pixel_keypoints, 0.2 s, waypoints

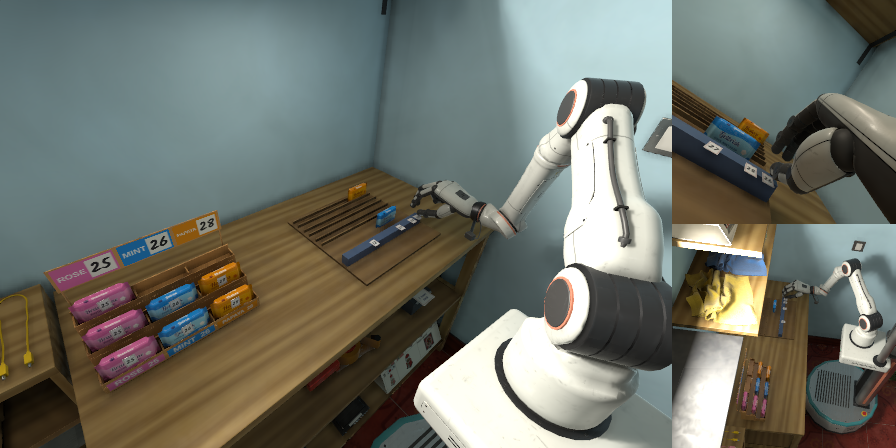R 297 -59 1107, -50 23 83, -44 -90 -2, 12, tips 21 50 177, 34 83 178, 9 83 178, -14 57 93, -31 56 84. Base. Camera 1493, 4 -81 -59

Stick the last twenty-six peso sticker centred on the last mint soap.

R613466493588485495583469493t500499500i500500500m500500500r500500500l500500501 B500500500
